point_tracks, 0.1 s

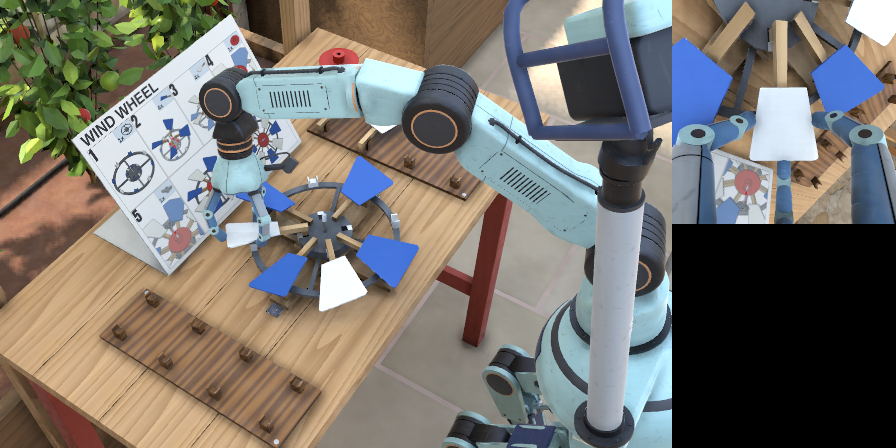R -158 12 1413, 6 88 48, -35 47 -81, 69, tips 0 -43 146, 37 21 147, -37 21 146. Base. Camera 1157, -2 -66 -75
0: (237.3, 167.7, 1.356)
1: (256.5, 217.8, 1.449)
2: (234.1, 241.9, 1.377)
3: (0.000, -0.043, 0.146)
4: (0.037, 0.021, 0.147)
5: (-0.037, 0.021, 0.146)
base: (0.000, 0.000, 0.000)

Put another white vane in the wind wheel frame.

0: (238.0, 168.6, 1.357)
1: (255.4, 220.4, 1.445)
2: (236.7, 240.6, 1.384)
3: (0.000, -0.039, 0.146)
4: (0.033, 0.018, 0.146)
5: (-0.033, 0.019, 0.146)
